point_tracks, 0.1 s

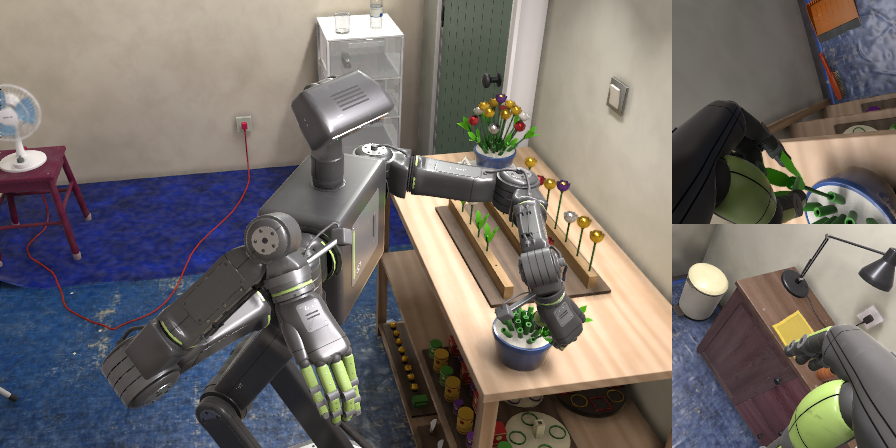R -12 224 988, 1 85 53, 57 43 -70, 96, tips 15 -12 123, 21 106 124, 4 106 125, -13 107 122, -28 104 102. L 432 226 1439, 2 31 95, -64 -73 25, 14, tips 15 -26 124, 15 -66 125, 7 -44 67, -10 -42 60, -22 -40 54. Base. Camera 1149, -2 -85 -53
0: (325.4, 316.2, 0.924)
1: (304.5, 358.9, 1.028)
2: (350.7, 407.9, 0.947)
3: (0.015, -0.012, 0.123)
4: (0.021, 0.106, 0.124)
5: (0.004, 0.106, 0.125)
6: (-0.013, 0.107, 0.122)
7: (-0.028, 0.104, 0.102)
10: (562.4, 322.9, 1.325)
11: (539.7, 327.0, 1.443)
12: (551.5, 339.6, 1.435)
13: (0.015, -0.026, 0.124)
14: (0.015, -0.066, 0.125)
15: (0.007, -0.044, 0.067)
16: (-0.010, -0.042, 0.060)
17: (-0.022, -0.040, 0.054)
base: (0.000, 0.000, 0.000)

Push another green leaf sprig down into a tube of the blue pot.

0: (325.5, 316.3, 0.924)
1: (304.6, 359.0, 1.028)
2: (350.8, 408.0, 0.947)
10: (562.1, 323.6, 1.329)
11: (542.0, 330.1, 1.446)
12: (549.0, 337.6, 1.441)
13: (0.015, -0.030, 0.123)
14: (0.015, -0.062, 0.124)
17: (-0.021, -0.040, 0.054)
